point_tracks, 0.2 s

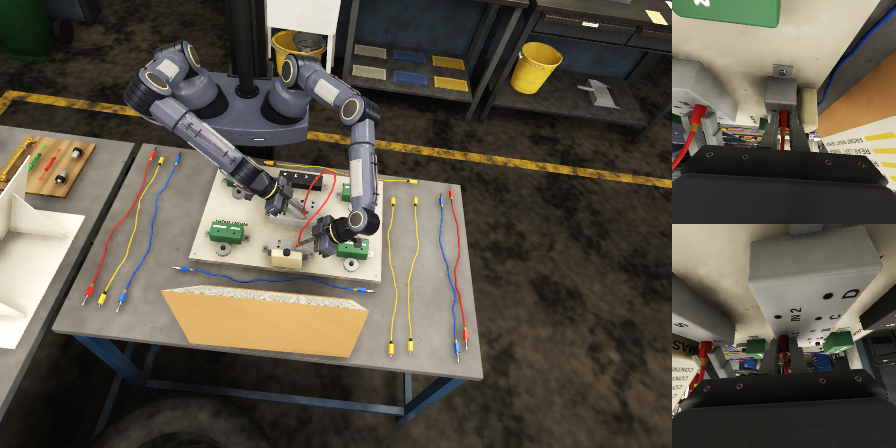R -110 -36 1288, 64 49 58, 11 -81 57, 14. L -102 64 1221, -79 31 53, -6 81 -58, 14. Base. Camera 1108, 10 -56 -82
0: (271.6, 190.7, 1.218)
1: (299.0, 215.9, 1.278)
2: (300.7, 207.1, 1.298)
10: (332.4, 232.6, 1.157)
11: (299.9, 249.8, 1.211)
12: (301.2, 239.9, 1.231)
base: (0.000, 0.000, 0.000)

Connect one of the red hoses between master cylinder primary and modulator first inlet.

0: (272.0, 190.8, 1.217)
1: (298.4, 218.1, 1.275)
2: (300.8, 205.7, 1.303)
10: (331.7, 232.9, 1.156)
11: (299.4, 252.4, 1.207)
12: (301.2, 238.6, 1.235)
